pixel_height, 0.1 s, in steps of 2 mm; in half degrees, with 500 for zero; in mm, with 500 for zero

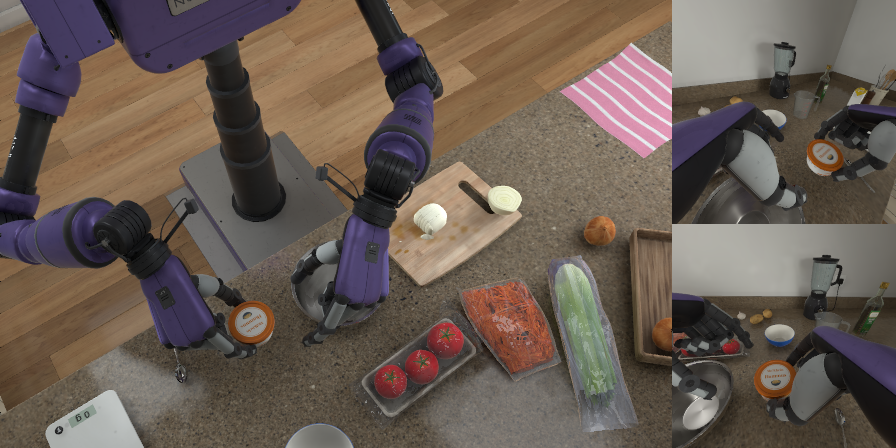R -273 1352 587, 52 85 11, 20 0 -98, 47, tips 26 32 217, 26 133 219, 11 79 110, -17 75 98, -39 73 89. L -139 1320 615, -66 74 -14, -20 0 98, 82, tips 27 -8 218, 27 -156 219, 11 -76 130, -17 -70 116, -37 -69 104. Camera 2400, -5 85 53, 100 6 0

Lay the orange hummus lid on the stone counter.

R243326524500500500485t502522496i502478496m500500500r500500499l501500500 L304306540500500500497t500497500i500504500m500500500r500500500l501500500
